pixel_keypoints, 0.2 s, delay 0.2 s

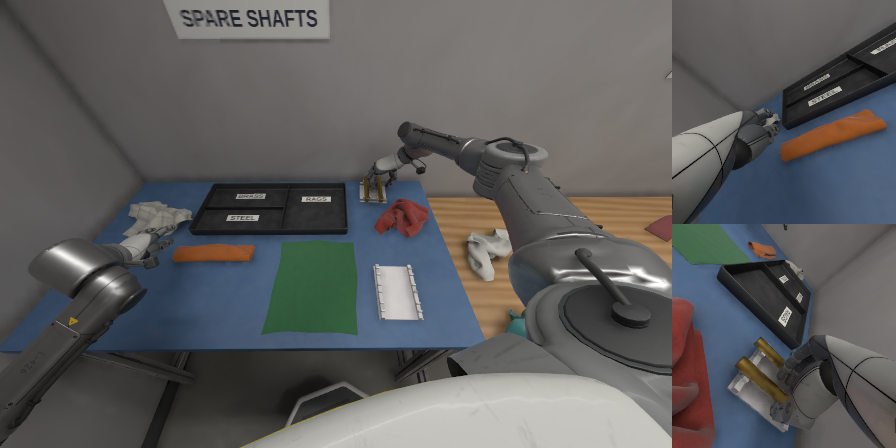R 185 -161 923, 1 50 87, -100 -4 3, 34, tips 14 26 134, 25 76 135, 6 76 135, -11 76 132. L -449 106 596, -3 60 80, 30 77 -57, 38, tips 30 -104 102, 29 -155 105, 5 -162 115, -19 -156 105. Base. Head -18 48. Camera 629, 0 -67 -75

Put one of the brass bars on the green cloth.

R548415517548446516538445515t500500500m500500500 L301521500330575496333542503t500500500i500500500m500497496 B500500500 E501500
